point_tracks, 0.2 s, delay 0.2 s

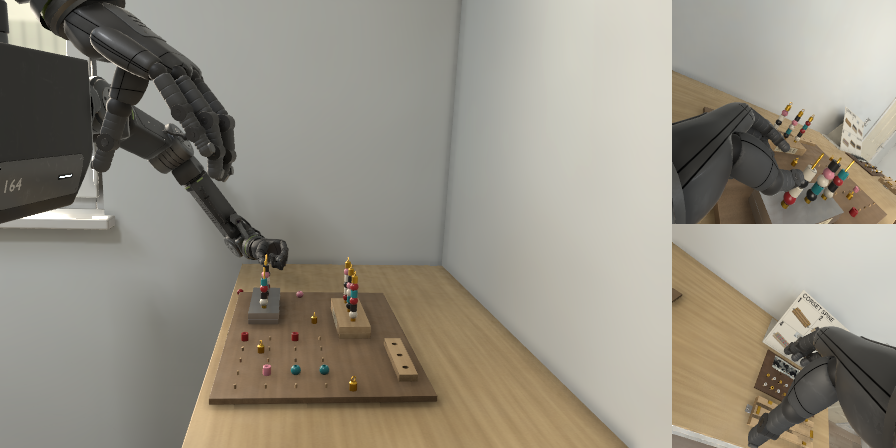R -138 -49 416, -4 98 20, 100 5 -8, 81, tips 13 -10 103, 18 89 104, 3 90 105, -11 90 102, -24 88 86. L -146 81 1189, 2 36 -93, -99 14 3, 14, tips 12 -21 105, 13 -58 105, 6 -37 62, -8 -34 55, -18 -32 50. Base. Camera 416, 3 -98 -20
0: (156.6, 0.6, 0.392)
1: (100.2, 158.9, 0.420)
2: (223.2, 164.5, 0.412)
3: (0.013, -0.010, 0.103)
4: (0.018, 0.089, 0.104)
5: (0.003, 0.090, 0.105)
6: (-0.011, 0.090, 0.102)
7: (-0.024, 0.088, 0.086)
10: (274.8, 238.0, 1.301)
11: (263.0, 259.7, 1.190)
12: (277.8, 257.6, 1.189)
13: (0.012, -0.021, 0.105)
14: (0.013, -0.058, 0.105)
15: (0.006, -0.037, 0.062)
16: (-0.008, -0.034, 0.055)
17: (-0.018, -0.032, 0.050)
base: (0.000, 0.000, 0.000)

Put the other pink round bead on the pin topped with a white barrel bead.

0: (156.4, 0.5, 0.392)
1: (100.0, 158.8, 0.420)
2: (223.1, 164.4, 0.412)
10: (286.5, 229.0, 1.286)
11: (270.3, 262.7, 1.196)
12: (283.9, 260.1, 1.187)
16: (-0.008, -0.034, 0.054)
17: (-0.018, -0.032, 0.049)
